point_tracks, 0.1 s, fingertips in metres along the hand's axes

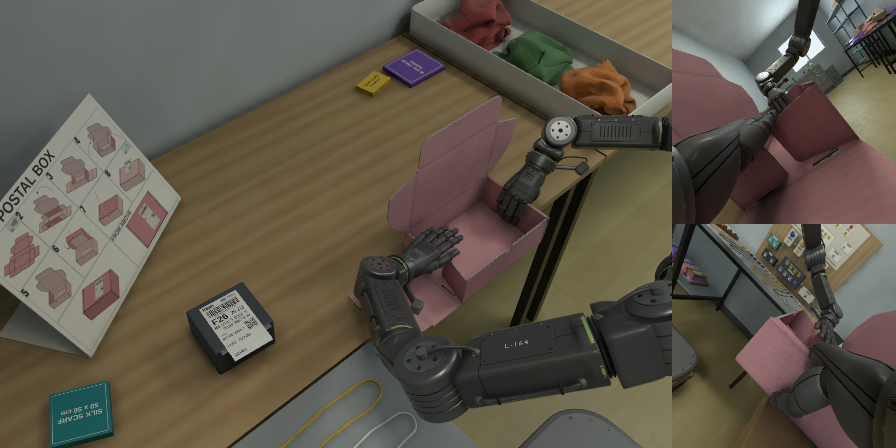R 389 -10 1440, -14 77 62, -64 41 -65, 5, tips 13 31 104, 17 49 106, 4 48 105, -10 50 101, -23 49 91. L 201 95 1349, 37 37 85, -59 80 -9, 23, tips 39 -89 62, 22 -121 81, 3 -129 86, -15 -122 82, -34 -104 71. Base. Camera 1076, 1 -67 -74
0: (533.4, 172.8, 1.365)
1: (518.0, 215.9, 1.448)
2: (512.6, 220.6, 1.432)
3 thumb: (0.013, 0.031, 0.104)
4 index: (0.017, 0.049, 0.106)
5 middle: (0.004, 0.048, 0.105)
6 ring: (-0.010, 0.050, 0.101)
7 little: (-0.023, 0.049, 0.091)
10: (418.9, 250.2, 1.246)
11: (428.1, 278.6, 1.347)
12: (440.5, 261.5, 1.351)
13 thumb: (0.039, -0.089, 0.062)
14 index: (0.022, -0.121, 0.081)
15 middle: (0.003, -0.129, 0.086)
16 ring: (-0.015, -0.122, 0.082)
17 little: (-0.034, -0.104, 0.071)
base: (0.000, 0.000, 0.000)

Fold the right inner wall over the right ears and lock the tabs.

0: (532.4, 176.8, 1.375)
1: (516.8, 220.1, 1.456)
2: (512.5, 223.8, 1.443)
3 thumb: (0.014, 0.037, 0.102)
4 index: (0.017, 0.043, 0.104)
5 middle: (0.004, 0.045, 0.104)
6 ring: (-0.010, 0.051, 0.101)
10: (418.6, 251.4, 1.251)
11: (428.4, 280.1, 1.351)
12: (440.6, 263.0, 1.355)
13 thumb: (0.041, -0.089, 0.062)
14 index: (0.023, -0.121, 0.080)
16 ring: (-0.015, -0.121, 0.082)
17 little: (-0.034, -0.103, 0.073)
